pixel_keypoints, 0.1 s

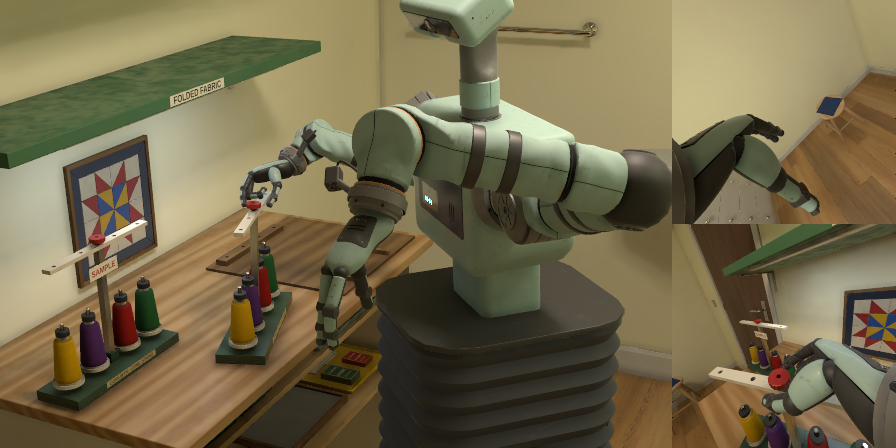R -157 -44 2063, -10 82 -57, -99 -3 14, 23, tips 13 17 105, 13 68 106, 5 36 62. L 12 103 1107, 3 94 34, 46 -32 83, 81, tips 13 10 103, 18 -89 104, 3 -90 105. Base. Camera 948, -3 -94 -34

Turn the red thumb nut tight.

R437396504438465504420464504t499499500i499491499m500500500 L506484501529612501487667501 B500500500
